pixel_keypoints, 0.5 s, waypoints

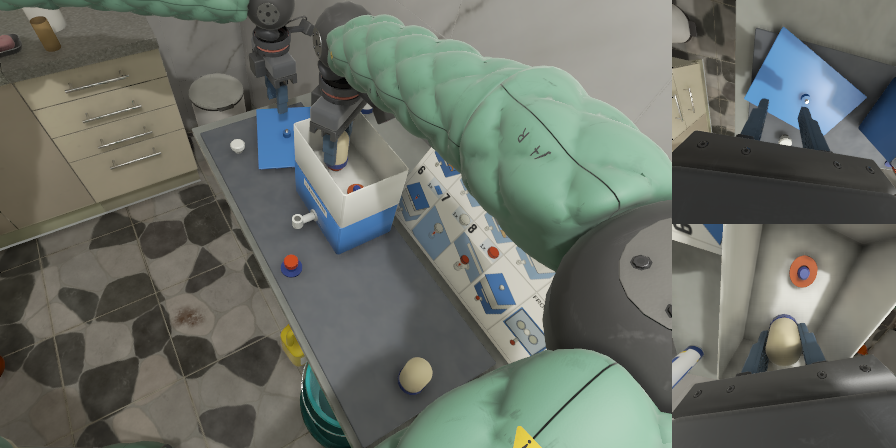R 1 -131 724, -6 57 82, -49 70 -52, 38. L -125 -264 877, -5 56 82, 48 74 -48, 42. Camera 664, 5 -57 -82

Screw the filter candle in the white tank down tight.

R503303500491369502509407497 L436237500447327500435301500
